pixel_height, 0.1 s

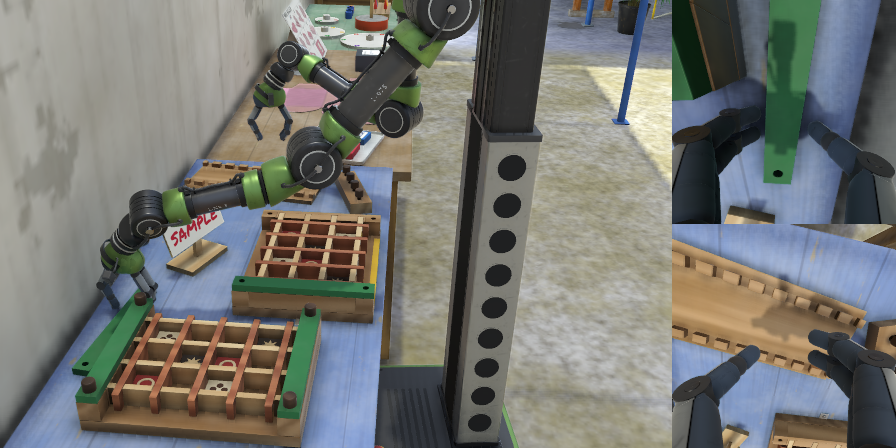R -180 765 1984, 1 100 0, 98 -1 18, 48, tips 0 -33 145, 12 32 147, -12 32 147. L -434 889 1305, 0 100 0, -98 0 21, 47, tips 0 33 146, 12 -31 146, -12 -31 146. Base. Camera 914, 0 47 88, 100 -1 0

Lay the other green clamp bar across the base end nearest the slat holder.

R270134150500500500501t500501500i500500500m500499500 L129306019499500500501t500500500i500500500m500500500 B500500500
